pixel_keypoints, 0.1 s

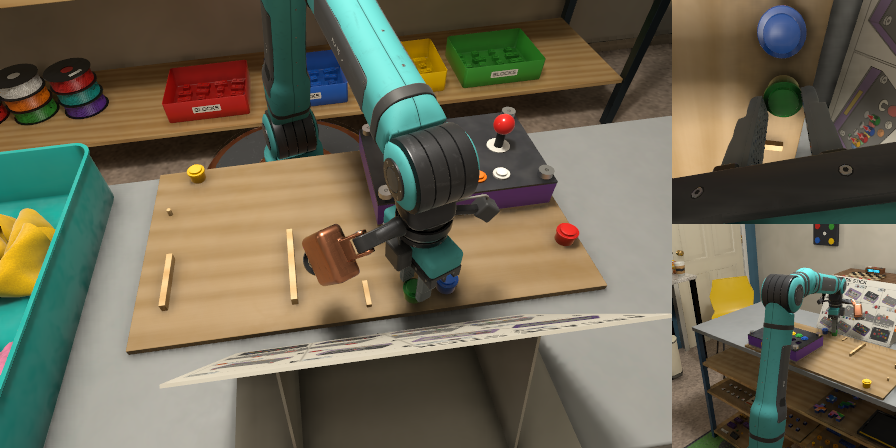R 115 85 661, 6 65 75, 47 65 -60, 30. Camera 610, -6 -66 -75

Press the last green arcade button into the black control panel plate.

R585507501
